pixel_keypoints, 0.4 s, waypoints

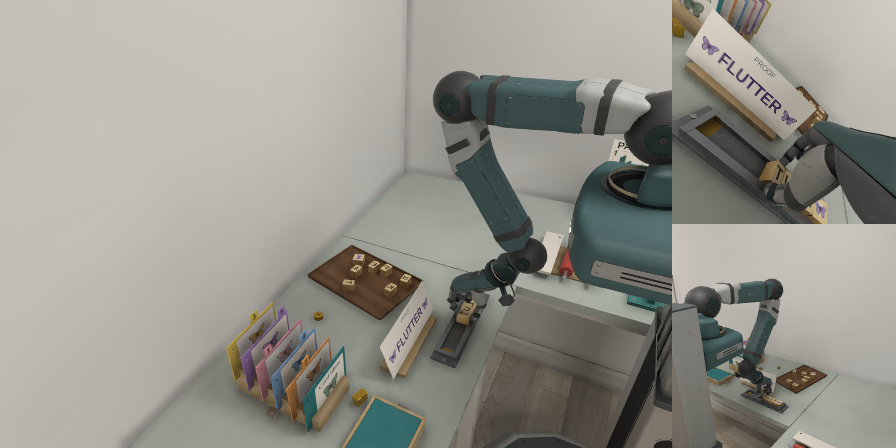R 313 216 1132, 8 83 55, -82 -26 51, 15, tips 16 26 124, 15 67 125, 6 45 63. Camera 847, -6 -84 -54

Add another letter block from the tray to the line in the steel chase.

R632569496637631493618622499t500493500i500509500m500499506
